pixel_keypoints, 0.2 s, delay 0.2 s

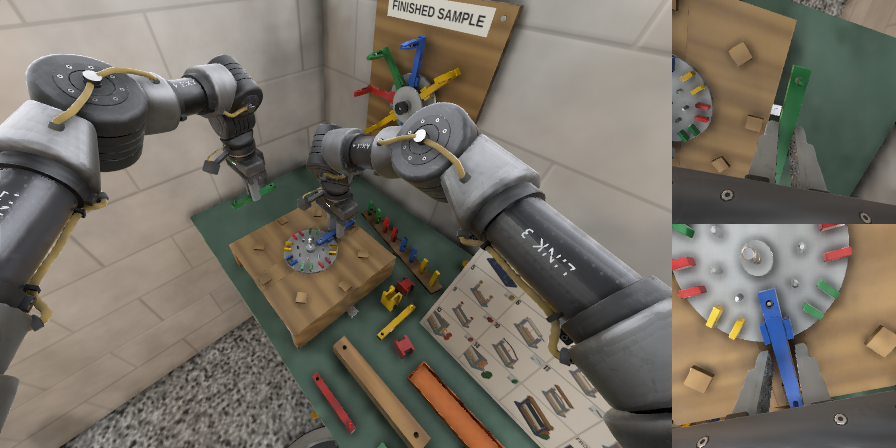R 0 15 750, 0 68 73, -64 -57 52, 24. L -217 -80 717, 0 68 73, -68 -54 50, 13. Base. Head 0 47. Camera 668, 0 -68 -73

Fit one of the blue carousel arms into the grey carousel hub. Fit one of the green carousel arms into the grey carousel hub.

R504457454509515459499501460 L415395494422452486429454504 B500500500
